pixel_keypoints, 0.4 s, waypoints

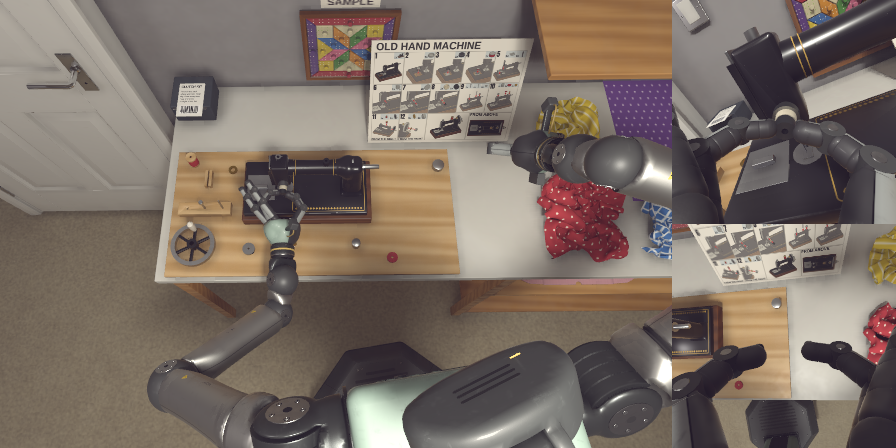R 362 -159 929, -8 -24 97, 100 0 8, 28, tips 0 -24 129, 23 99 133, 0 22 131, -23 101 131. L -137 -87 1152, -4 -96 29, 88 11 47, 12, tips 0 16 128, 23 -97 134, 0 -13 130, -23 -98 133. Base. Camera 1199, -1 -34 -94

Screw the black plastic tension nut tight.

R703392500661384500685384500t500500500i500504496m500499500r500502498 L447514499448449501445446498t500494497i500511507m500508496r500510507 B500500500
